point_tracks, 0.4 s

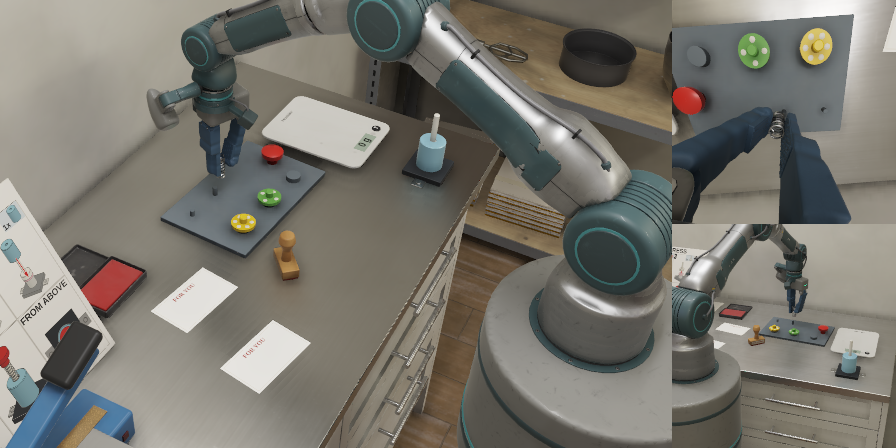R -213 -104 1580, -6 75 66, -76 39 -52, 16. Camera 1965, 7 -75 -66
0: (213.6, 108.3, 1.501)
1: (223.6, 160.9, 1.589)
2: (206.8, 168.2, 1.571)

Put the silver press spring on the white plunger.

0: (264.3, 79.5, 1.493)
1: (270.5, 134.7, 1.580)
2: (256.8, 140.5, 1.564)
